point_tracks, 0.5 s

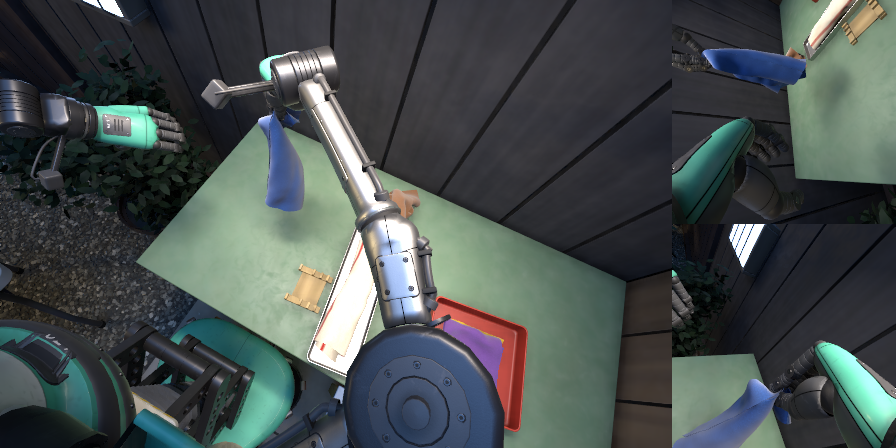R -103 -205 552, -12 28 95, -30 -92 23, 0, tips 14 40 125, 26 47 125, 5 51 127, -13 47 122, -28 49 109. L -372 -166 648, -6 -7 100, -100 -1 -6, 51, tips 15 -14 124, 21 -80 125, 4 -80 125, -13 -80 121, -27 -83 109. Base. Camera 1560, 5 -43 -90
0: (272.7, 56.8, 0.438)
1: (279.3, 114.3, 0.550)
2: (276.5, 105.1, 0.554)
3: (0.014, 0.040, 0.125)
4: (0.026, 0.047, 0.125)
5: (0.005, 0.051, 0.127)
6: (-0.013, 0.047, 0.122)
7: (-0.028, 0.049, 0.109)
10: (124.4, 132.2, 0.528)
11: (142.5, 144.5, 0.645)
12: (177.2, 145.3, 0.650)
13: (0.015, -0.014, 0.124)
14: (0.021, -0.080, 0.125)
15: (0.004, -0.080, 0.125)
16: (-0.013, -0.080, 0.121)
17: (-0.027, -0.083, 0.109)
base: (0.000, 0.000, 0.000)

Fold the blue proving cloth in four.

0: (247.1, 55.7, 0.385)
1: (255.1, 118.8, 0.497)
2: (252.1, 108.3, 0.501)
3: (0.018, 0.064, 0.115)
4: (0.019, 0.036, 0.120)
5: (0.004, 0.043, 0.123)
6: (-0.013, 0.048, 0.122)
10: (124.4, 132.2, 0.528)
11: (142.5, 144.5, 0.645)
12: (177.2, 145.4, 0.650)
